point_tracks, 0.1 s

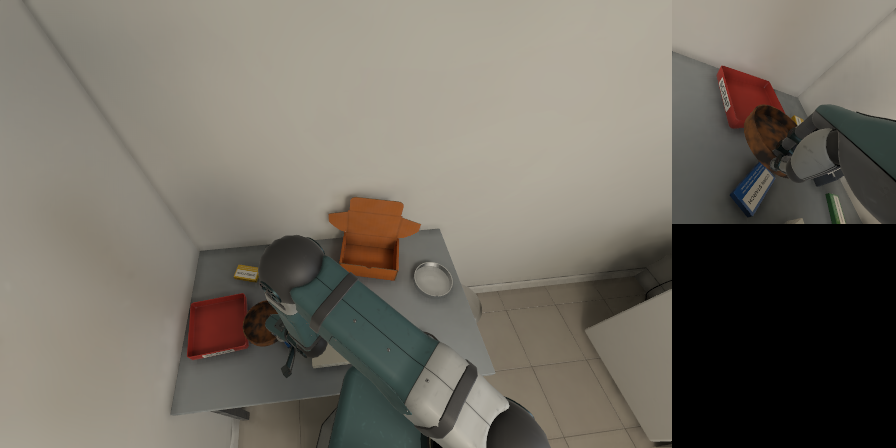R -173 335 922, -9 53 84, -77 -57 28, 0, tips 15 42 123, 21 52 126, 4 53 125. Base. Camera 1878, 0 -59 -80
0: (275.4, 322.7, 0.821)
1: (280.8, 335.0, 0.919)
2: (276.1, 330.6, 0.925)
3: (0.015, 0.042, 0.123)
4: (0.021, 0.052, 0.126)
5: (0.004, 0.053, 0.125)
base: (0.000, 0.000, 0.000)

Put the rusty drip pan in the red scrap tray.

0: (258.5, 322.4, 0.834)
1: (264.7, 333.9, 0.933)
2: (259.9, 329.8, 0.938)
3: (0.024, 0.089, 0.087)
4: (0.017, 0.014, 0.101)
5: (0.005, 0.036, 0.113)
